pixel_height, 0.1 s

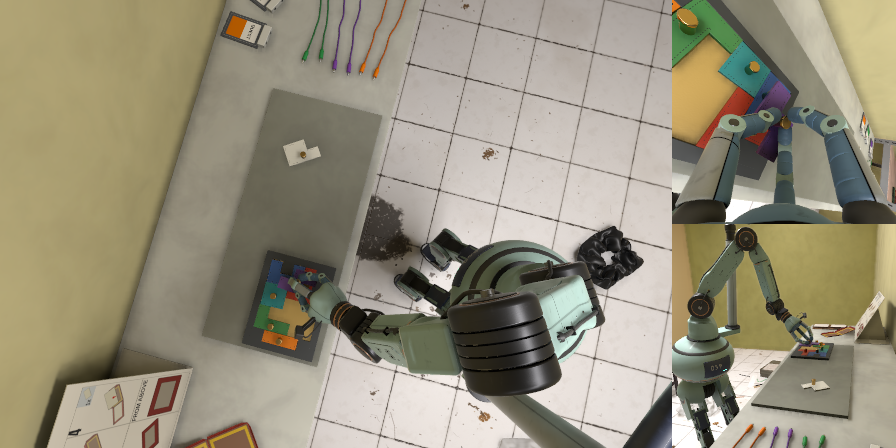R -95 932 -55, -67 64 38, 15 -39 91, 12, tips 0 -12 146, 11 7 147, -13 9 147. Camera 1023, 0 100 10, 100 0 0

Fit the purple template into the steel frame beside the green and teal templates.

R290301088499492500488t500505498i494497497m508495496
